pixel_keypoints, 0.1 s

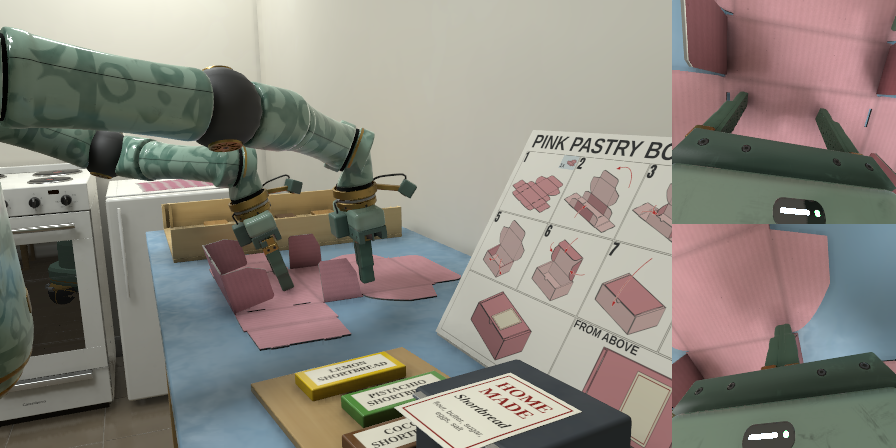R 50 82 1009, 14 94 30, 33 24 -91, 0. L -97 89 1085, 36 90 27, 24 19 -95, 96. Base. Camera 317, -4 -98 -20

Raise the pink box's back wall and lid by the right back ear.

R522471495532575488537578487 L419493501450600501440570505 B500500500
